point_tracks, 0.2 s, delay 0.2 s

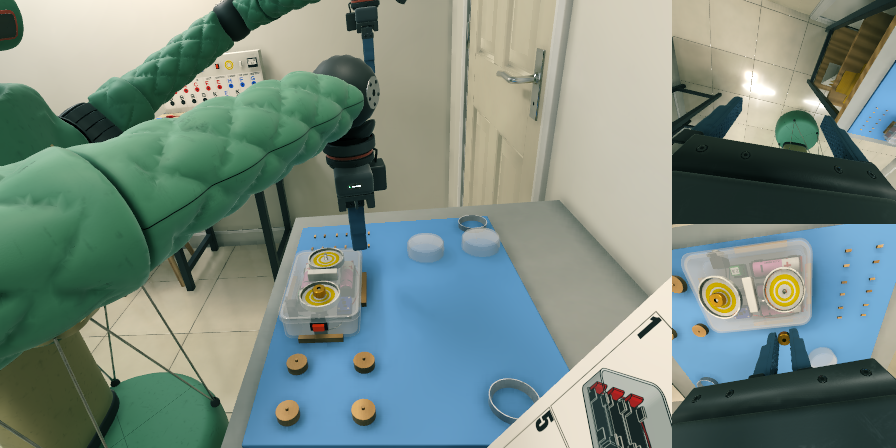R 33 19 606, 12 87 48, -5 -48 88, 16. L 79 -376 969, 11 87 48, -4 48 -87, 110. Base. Camera 402, -11 -87 -48
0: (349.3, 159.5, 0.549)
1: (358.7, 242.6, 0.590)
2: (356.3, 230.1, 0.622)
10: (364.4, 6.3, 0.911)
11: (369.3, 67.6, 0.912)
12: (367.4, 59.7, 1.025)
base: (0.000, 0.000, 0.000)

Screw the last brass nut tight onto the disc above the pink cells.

0: (311.3, 164.1, 0.562)
1: (326.4, 241.0, 0.612)
2: (318.2, 236.5, 0.626)
10: (364.5, 6.4, 0.911)
11: (369.4, 67.7, 0.912)
12: (367.5, 59.8, 1.026)
